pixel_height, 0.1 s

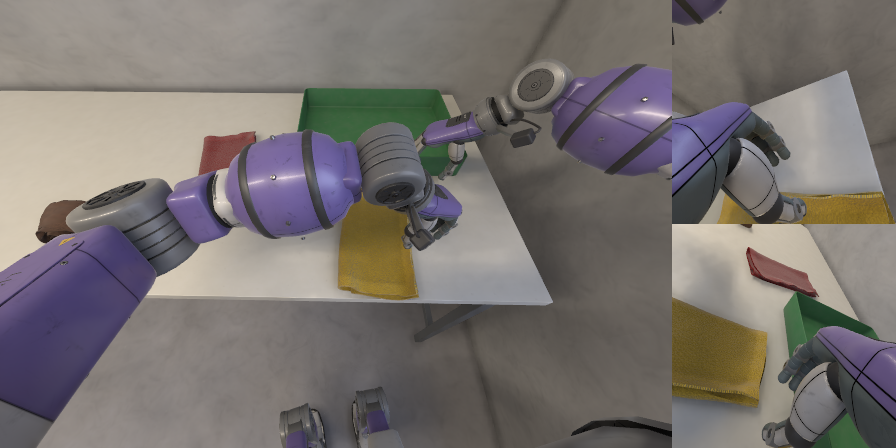R 210 379 402, -1 100 -1, -90 0 43, 46, tips 15 16 124, 21 78 125, 4 77 125, -12 78 122. L 161 378 226, 0 100 -1, -92 0 -39, 46, tips 15 -16 124, 21 -77 126, 4 -78 125, -12 -78 122. Base. Head -12 56. Camera 487, 0 83 56, 100 0 0

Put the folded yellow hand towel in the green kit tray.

R428168111499515501499t500499500i500500500m500501500r500500500 L410227113499485499500t500500500i500499500m500500500
